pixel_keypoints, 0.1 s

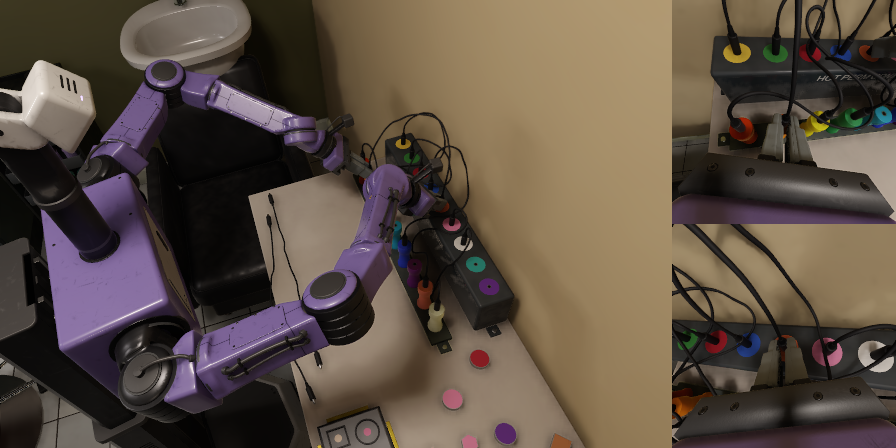R 237 -51 1151, 66 11 75, 53 64 -56, 11. L 76 -139 1274, 77 39 50, 3 77 -63, 10. Base. Camera 1006, -10 -63 -77

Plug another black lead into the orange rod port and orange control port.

R572454500596462497602470502 L492385499529421501528413497 B500500500
